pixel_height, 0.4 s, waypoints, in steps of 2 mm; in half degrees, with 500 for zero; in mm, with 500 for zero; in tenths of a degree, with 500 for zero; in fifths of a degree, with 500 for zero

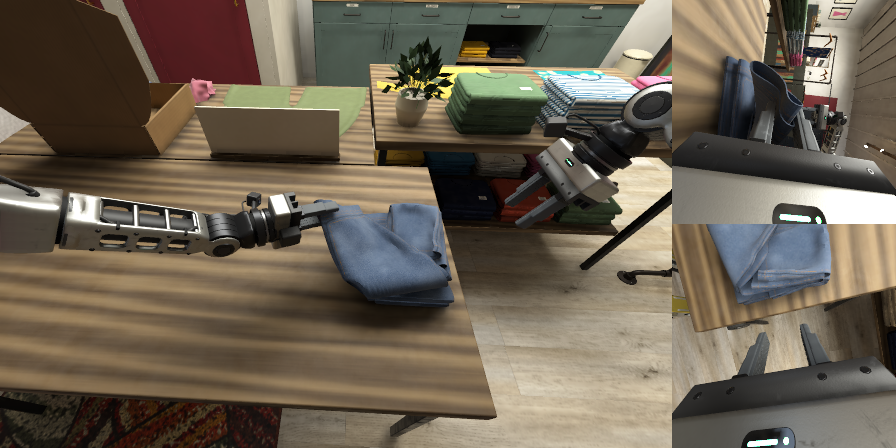R 336 361 351, -43 90 2, 5 0 100, 44. L -12 400 384, 90 16 41, 21 -97 -9, 24. Base. Head 0 49. Camera 1342, 0 75 66, 100 0 0

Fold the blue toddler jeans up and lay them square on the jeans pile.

R518209490 L325210476500500500499 E505499
